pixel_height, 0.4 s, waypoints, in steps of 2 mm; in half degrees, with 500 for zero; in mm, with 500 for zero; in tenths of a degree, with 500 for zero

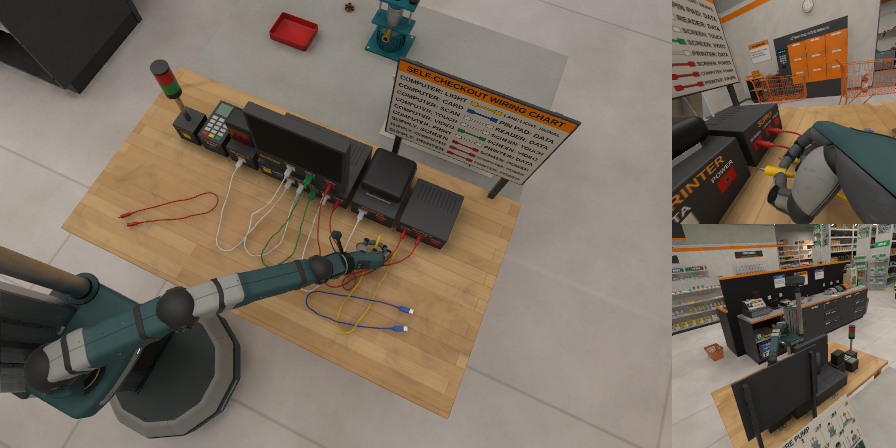R 127 1198 381, 33 61 72, 91 -1 -41, 1, tips 18 33 107, 19 54 110, 7 45 65. Base. Camera 2088, 0 94 35, 100 0 0

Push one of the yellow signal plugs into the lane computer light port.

R376245477528511484499t501512493i503485490m500500498 B500500500
